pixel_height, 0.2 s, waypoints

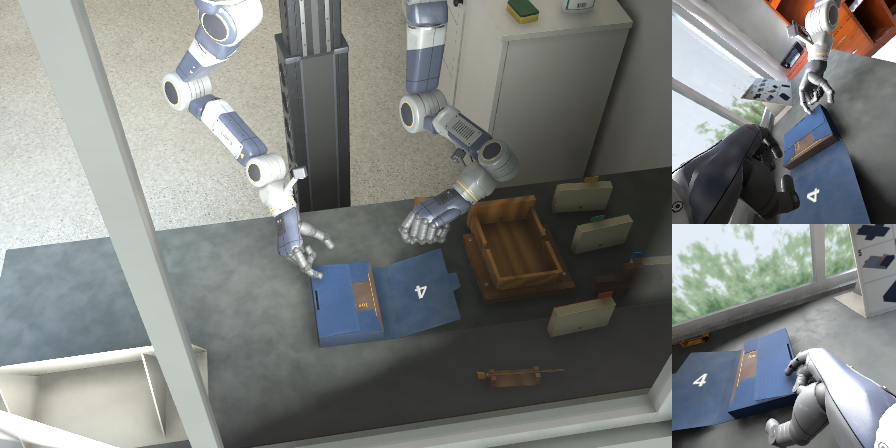R -57 1236 1015, 73 66 -17, -31 9 -95, 45, tips 14 6 121, 15 88 122, 6 44 75, -10 40 66, -21 39 60. L 148 1159 987, -21 92 -32, 91 30 28, 15, tips 18 -27 106, 17 -70 108, 6 -43 74, -10 -40 66, -21 -39 60. Base. Camera 1285, -2 74 67, 100 3 0

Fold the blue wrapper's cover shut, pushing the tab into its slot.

R323260043503500501503i497505500m500500500r499500500l500500500 L432247122500500500504t499504501i500499500m500500500r500500500l500500500 B500500500
